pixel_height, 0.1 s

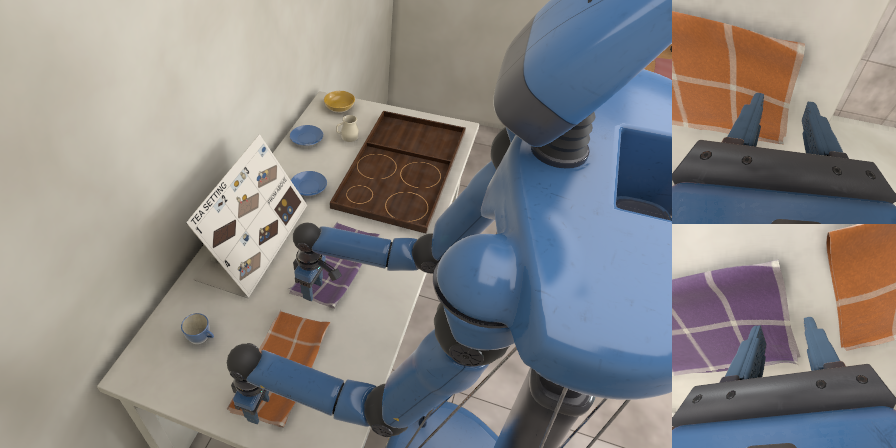R -90 1258 969, 1 100 2, -45 2 -89, 48. L -212 1258 611, 1 100 2, -34 2 -94, 48. Base. Camera 1306, -1 72 70, 100 2 0

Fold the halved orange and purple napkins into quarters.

R312288049500501500500 L257407048500500500500 B500500500
